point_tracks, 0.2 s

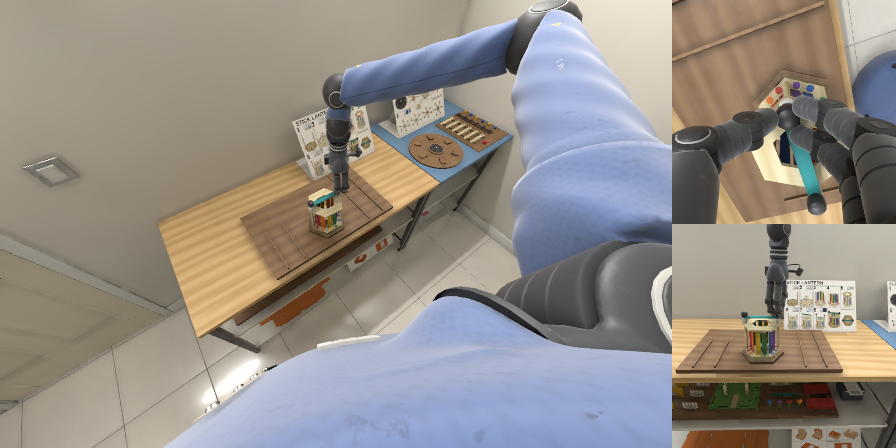R 8 -152 929, 0 56 83, 24 80 -55, 11, tips 0 -17 177, 15 17 178, -15 16 178. Base. Head -20 55. Camera 892, 0 -57 -82
0: (337.2, 160.8, 0.829)
1: (336.1, 181.8, 0.937)
2: (338.0, 187.4, 0.920)
3: (0.000, -0.017, 0.177)
4: (0.015, 0.017, 0.178)
5: (-0.015, 0.016, 0.178)
base: (0.000, 0.000, 0.000)
head: (-0.346, 0.962)

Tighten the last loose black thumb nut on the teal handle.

0: (337.7, 161.2, 0.830)
1: (337.9, 183.1, 0.935)
2: (337.1, 186.8, 0.924)
3: (0.000, -0.012, 0.175)
4: (0.015, 0.015, 0.177)
5: (-0.015, 0.014, 0.177)
head: (-0.344, 0.961)
